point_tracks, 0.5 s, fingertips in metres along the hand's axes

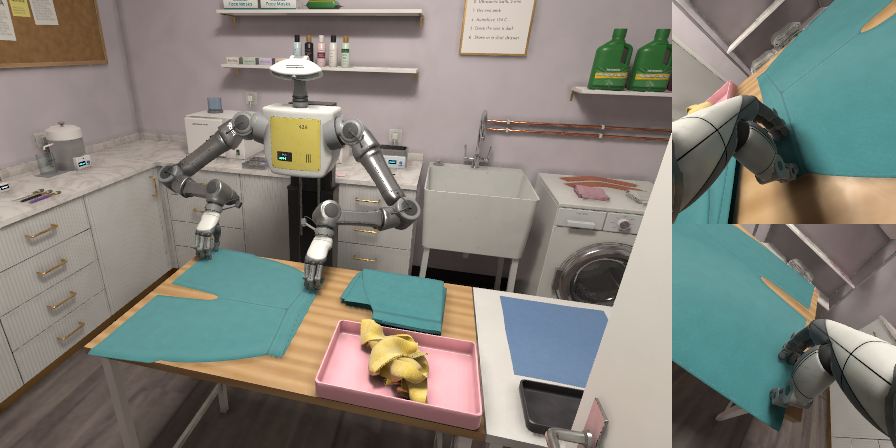R -463 104 1537, -2 93 38, -25 36 -90, 48, tips 13 18 134, 25 83 136, 6 83 135, -11 84 131. L -75 188 1360, -2 93 37, 25 -36 90, 48, tips 13 -19 134, 25 -83 135, 7 -83 135, -11 -84 131. Base. Camera 730, 2 -92 -40
0: (208.1, 221.2, 1.492)
1: (215.9, 247.1, 1.568)
2: (206.4, 254.8, 1.507)
3 thumb: (0.013, 0.018, 0.134)
4 index: (0.025, 0.083, 0.136)
5 middle: (0.006, 0.083, 0.135)
6 ring: (-0.011, 0.084, 0.131)
10: (312.6, 246.9, 1.315)
11: (315.5, 274.9, 1.391)
12: (309.3, 284.7, 1.330)
13 thumb: (0.013, -0.019, 0.134)
14 index: (0.025, -0.083, 0.135)
15 middle: (0.007, -0.083, 0.135)
16 ring: (-0.011, -0.084, 0.131)
base: (0.000, 0.000, 0.000)

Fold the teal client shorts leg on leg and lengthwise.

0: (208.4, 221.7, 1.494)
1: (214.2, 249.2, 1.558)
2: (208.1, 254.0, 1.518)
3 thumb: (0.014, 0.023, 0.134)
4 index: (0.025, 0.072, 0.136)
5 middle: (0.006, 0.074, 0.135)
6 ring: (-0.011, 0.074, 0.131)
10: (312.5, 247.9, 1.317)
11: (314.7, 276.9, 1.385)
12: (309.9, 284.6, 1.338)
13 thumb: (0.015, -0.026, 0.134)
14 index: (0.025, -0.074, 0.136)
15 middle: (0.006, -0.074, 0.135)
16 ring: (-0.011, -0.074, 0.131)
